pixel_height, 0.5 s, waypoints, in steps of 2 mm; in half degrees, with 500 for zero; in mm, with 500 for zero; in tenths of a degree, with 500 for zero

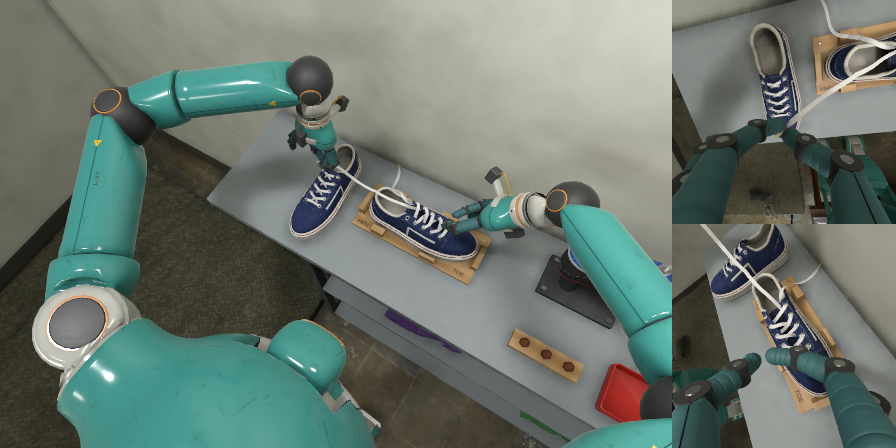R 171 747 352, -52 80 32, 79 29 54, 30, tips 0 -32 145, 12 -8 133, -12 37 146. L -106 692 473, -8 100 4, 70 9 -71, 29, tips 0 7 144, 12 -7 146, -12 -72 147. Base. Camera 1693, -9 90 42, 99 10 0

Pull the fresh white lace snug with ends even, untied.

R414193484519484511499t500500500i500500500m500501500 L312173472490499482499t500499500i500501500m500500500 B500500500
